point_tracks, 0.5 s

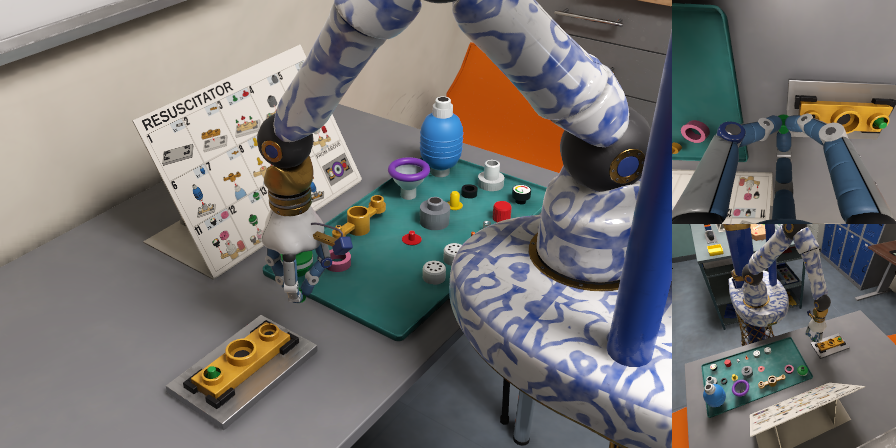R -57 98 1186, 4 83 55, -92 25 -31, 6, tips 0 -12 146, 9 5 146, -10 6 145. Base. Camera 833, -3 -83 -55
0: (291.2, 221.6, 1.120)
1: (304.9, 286.1, 1.190)
2: (288.5, 290.8, 1.182)
3: (0.000, -0.012, 0.146)
4: (0.009, 0.005, 0.146)
5: (-0.010, 0.006, 0.145)
base: (0.000, 0.000, 0.000)

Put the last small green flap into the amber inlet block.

0: (258.1, 244.7, 1.112)
1: (271.4, 309.0, 1.181)
2: (258.6, 312.7, 1.175)
3: (0.000, 0.000, 0.140)
4: (-0.006, -0.003, 0.137)
5: (0.004, -0.003, 0.137)
base: (0.000, 0.000, -0.001)
